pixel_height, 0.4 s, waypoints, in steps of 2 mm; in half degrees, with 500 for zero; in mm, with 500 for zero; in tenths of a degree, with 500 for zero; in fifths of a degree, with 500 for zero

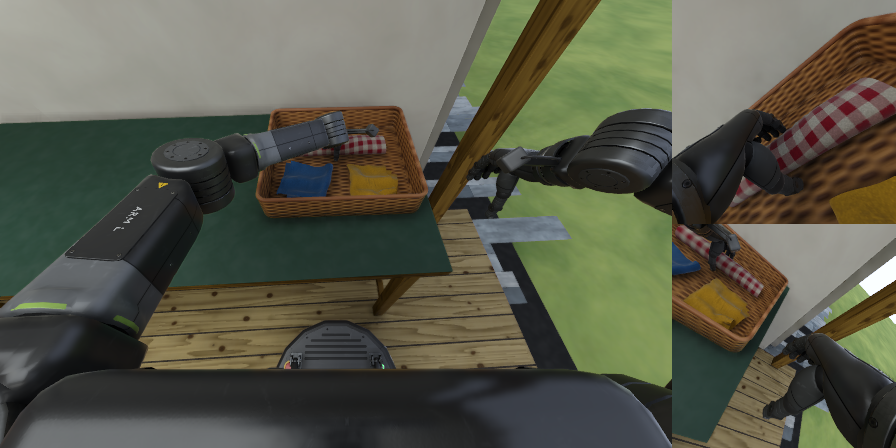R 310 372 305, 0 100 -1, -1 1 100, 87, tips 15 -4 125, 21 98 126, 4 98 126, -12 98 122, -28 98 106. L -2 496 609, -1 97 24, 4 24 -97, 77, tips 15 -1 124, 21 -92 125, 4 -93 126, -13 -93 122, -27 -91 108. Base. Head 0 54. Camera 1331, 0 85 52, 100 0 0

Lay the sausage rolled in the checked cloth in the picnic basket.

R481192480500500500499t500500500i500500500m500500500r500500500l500500500 L332121465500500500501t500500500i500499500m500500500r500500500l499497499 B500500500
